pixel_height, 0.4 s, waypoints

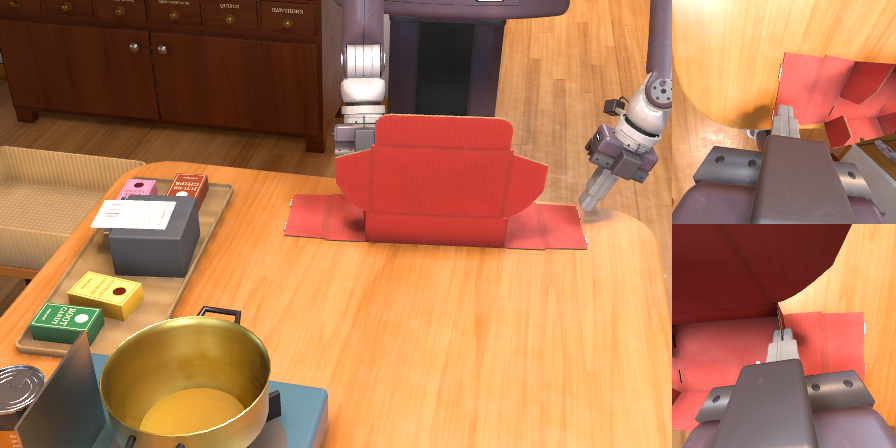R 43 733 1162, 2 89 -46, -100 1 -1, 2. L 409 741 1168, -38 92 4, -92 -38 7, 0. Base. Camera 789, 0 56 83, 100 1 0

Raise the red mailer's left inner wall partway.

R364202049503500500499 L601209030500500520500 B500500500
